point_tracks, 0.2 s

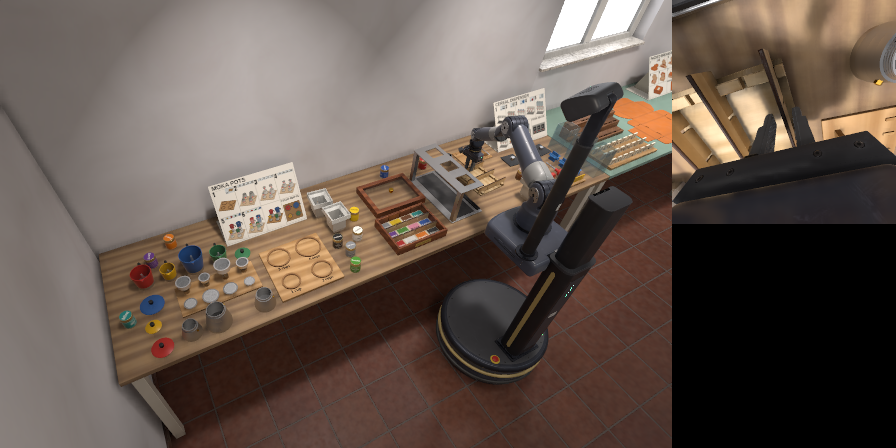R 763 -323 2373, -1 70 71, -52 -62 60, 26. Base. Camera 1510, 1 -70 -72
0: (473.2, 149.4, 2.287)
1: (470.8, 168.8, 2.359)
2: (465.2, 164.6, 2.386)
base: (0.000, 0.000, 0.000)

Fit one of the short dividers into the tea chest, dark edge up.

0: (472.7, 150.6, 2.294)
1: (470.3, 170.0, 2.366)
2: (464.7, 165.7, 2.393)
